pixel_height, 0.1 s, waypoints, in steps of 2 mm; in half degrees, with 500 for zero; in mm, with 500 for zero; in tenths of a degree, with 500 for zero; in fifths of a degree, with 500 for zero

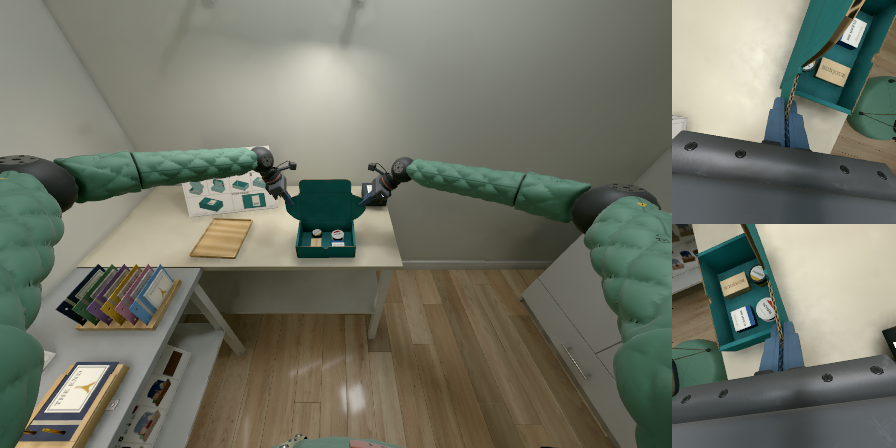R 107 574 746, -64 77 8, 13 1 99, 2. L -182 572 744, 37 93 5, 15 -1 -99, 2. Base. Head 0 42. Camera 1543, 0 68 73, 100 0 0

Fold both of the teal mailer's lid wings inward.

R361204484502524500498 L290204485502476500498 B500500500 E501500
